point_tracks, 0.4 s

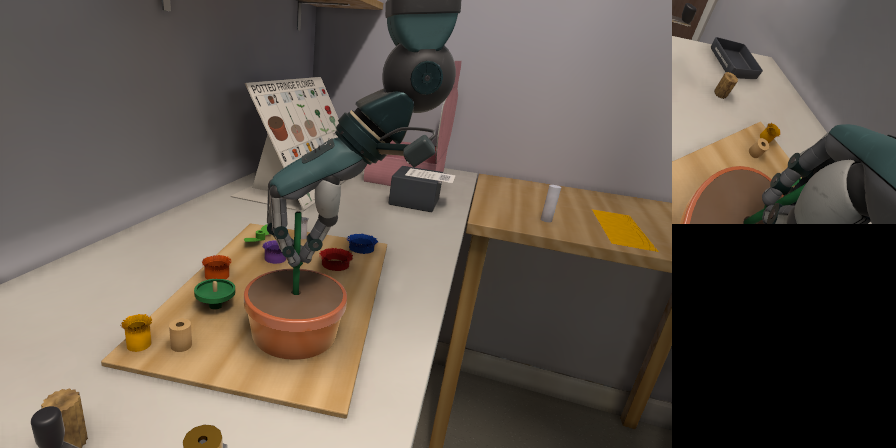R -42 34 519, -8 93 37, -100 -6 -8, 0, tips 15 42 123, 24 54 125, 5 47 122. Camera 1130, 7 -93 -37
0: (305.4, 151.0, 0.475)
1: (308.0, 251.9, 0.520)
2: (291.0, 251.0, 0.518)
3: (0.015, 0.042, 0.123)
4: (0.024, 0.054, 0.125)
5: (0.005, 0.047, 0.122)

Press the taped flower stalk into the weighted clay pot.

0: (307.6, 92.2, 0.452)
1: (326.7, 203.6, 0.499)
2: (277.2, 200.9, 0.495)
3: (0.015, 0.019, 0.124)
4: (0.025, 0.074, 0.125)
5: (0.006, 0.072, 0.125)
